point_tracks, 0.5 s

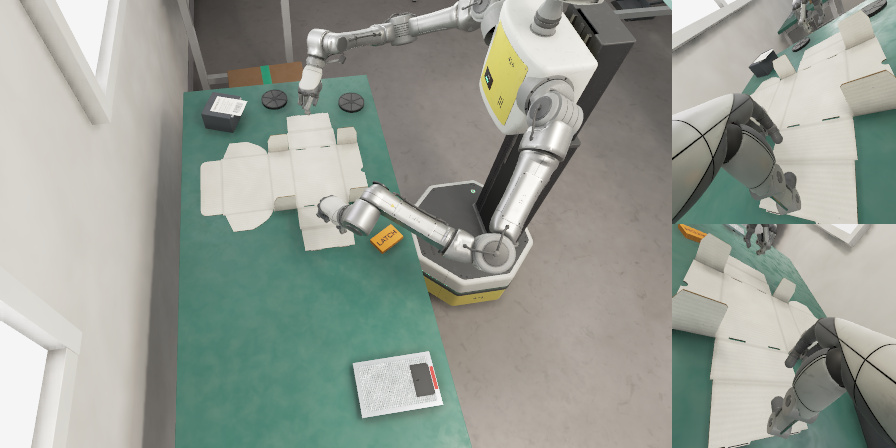R -87 -412 1717, -6 65 75, -35 70 -63, 27, tips 15 21 123, 17 80 124, 6 47 80, -11 44 72. L -10 -12 1458, -10 43 90, 63 73 -28, 27, tips 15 -21 122, 17 -80 123, 7 -47 80, -11 -44 71. Base. Camera 1296, 1 -54 -84
0: (311.5, 79.1, 1.626)
1: (313.3, 105.0, 1.731)
2: (308.4, 112.1, 1.702)
3: (0.015, 0.021, 0.123)
4: (0.017, 0.080, 0.124)
5: (0.006, 0.047, 0.080)
6: (-0.011, 0.044, 0.072)
10: (335.7, 200.4, 1.351)
11: (336.6, 224.6, 1.452)
12: (327.0, 213.5, 1.465)
13: (0.015, -0.021, 0.122)
14: (0.017, -0.080, 0.123)
15: (0.007, -0.047, 0.080)
16: (-0.011, -0.044, 0.071)
base: (0.000, 0.000, 0.000)

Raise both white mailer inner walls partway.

0: (304.2, 87.7, 1.696)
1: (306.3, 112.0, 1.801)
2: (301.4, 118.9, 1.772)
3: (0.015, 0.020, 0.123)
6: (-0.012, 0.044, 0.071)
10: (329.3, 223.2, 1.384)
11: (330.6, 245.6, 1.484)
12: (321.3, 234.7, 1.497)
14: (0.016, -0.080, 0.123)
16: (-0.011, -0.044, 0.072)
